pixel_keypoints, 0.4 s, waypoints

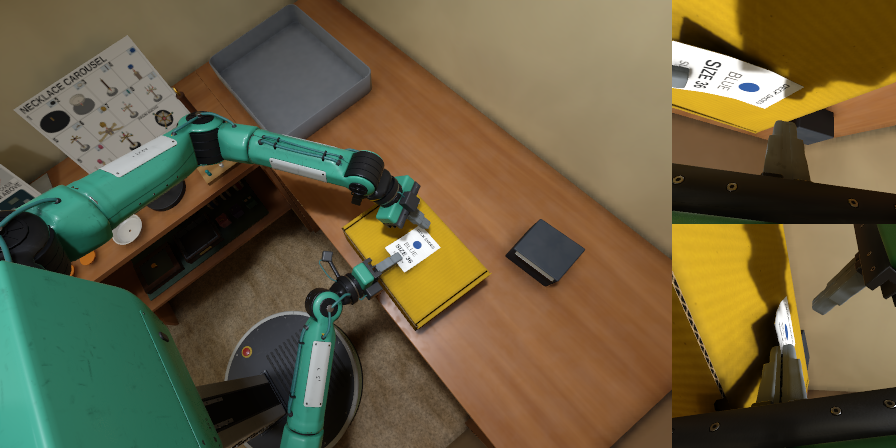R 144 84 798, 83 -46 33, 7 -49 -87, 0. L 208 -2 786, 72 50 48, 43 -87 25, 0. Base. Camera 1724, -16 -35 -92

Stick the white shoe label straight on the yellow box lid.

R519589500 L560481525593512524589527522 B500500500
